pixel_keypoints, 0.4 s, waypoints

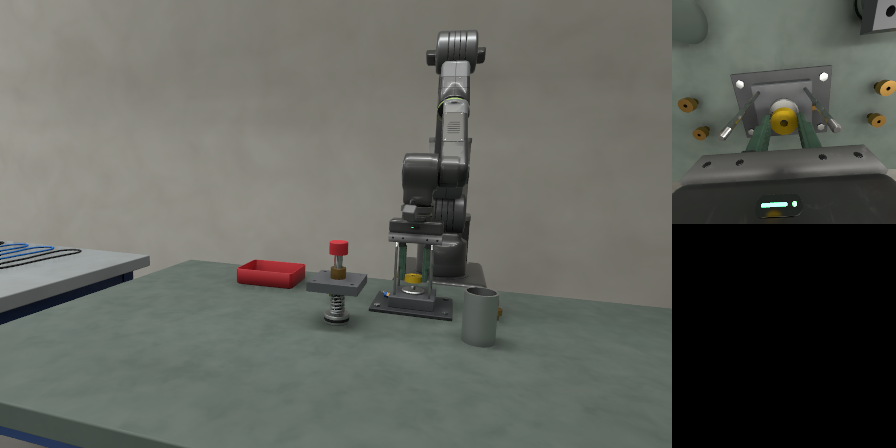R 169 111 894, -3 99 14, -96 -6 26, 36. Base. Camera 300, 3 -99 -14

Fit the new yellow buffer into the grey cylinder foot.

R579497501587579502565576499 B500500500
